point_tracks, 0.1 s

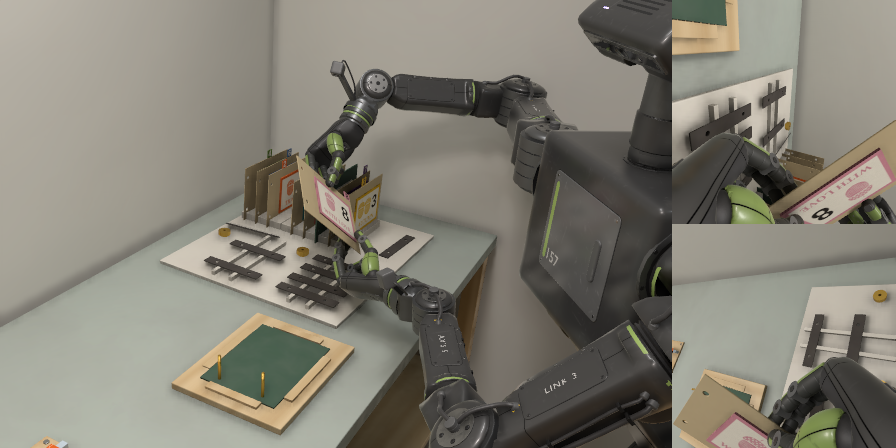R -16 -74 1259, 4 79 -62, -84 36 40, 0, tips 15 42 123, 23 53 125, 6 53 125, -10 43 56, -22 42 51. L 29 30 1233, -14 -76 63, 82 -45 -36, 12, tips 15 -33 125, 24 -60 126, 6 -61 125, -10 -40 66, -21 -39 59. Base. Camera 1528, 7 -90 -42
0: (323.9, 134.2, 1.333)
1: (330.5, 179.5, 1.255)
2: (321.2, 183.7, 1.263)
3: (0.015, 0.042, 0.123)
4: (0.023, 0.053, 0.125)
5: (0.006, 0.053, 0.125)
6: (-0.010, 0.043, 0.056)
7: (-0.022, 0.042, 0.051)
10: (362.9, 296.8, 1.157)
11: (358.9, 235.9, 1.227)
12: (343.8, 244.0, 1.239)
13: (0.015, -0.033, 0.125)
14: (0.024, -0.060, 0.126)
15: (0.006, -0.061, 0.125)
16: (-0.010, -0.040, 0.066)
17: (-0.021, -0.039, 0.059)
base: (0.000, 0.000, 0.000)

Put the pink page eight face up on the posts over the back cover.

0: (323.9, 134.5, 1.333)
1: (330.5, 179.8, 1.255)
2: (321.2, 184.0, 1.263)
3: (0.017, 0.056, 0.117)
4: (0.022, 0.046, 0.122)
5: (0.005, 0.046, 0.121)
6: (-0.011, 0.042, 0.056)
7: (-0.021, 0.042, 0.051)
10: (362.7, 296.2, 1.159)
11: (356.3, 236.8, 1.230)
12: (346.0, 242.3, 1.238)
13: (0.015, -0.040, 0.124)
14: (0.024, -0.054, 0.125)
15: (0.006, -0.056, 0.125)
